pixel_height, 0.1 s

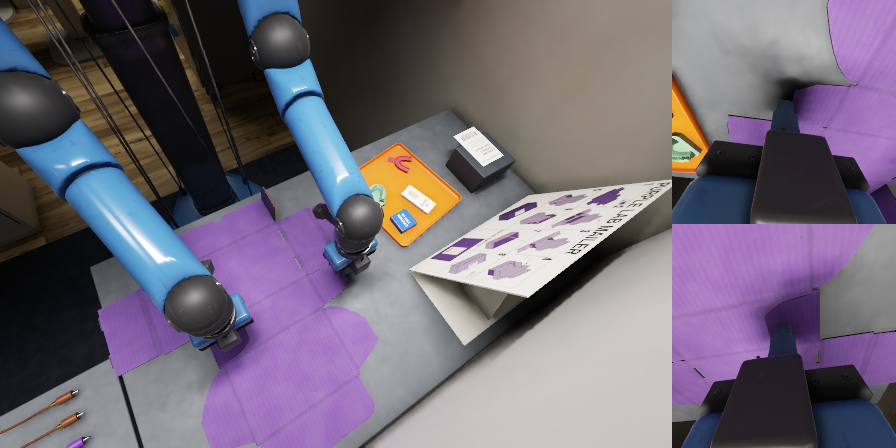R -151 656 98, 0 100 0, -85 0 -53, 0. L 73 655 238, 1 100 0, -85 1 -53, 0. Base. Camera 678, 7 88 46, 100 -8 0

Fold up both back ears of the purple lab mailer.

R232330020500500500500 L342265040499500501500 B500500500
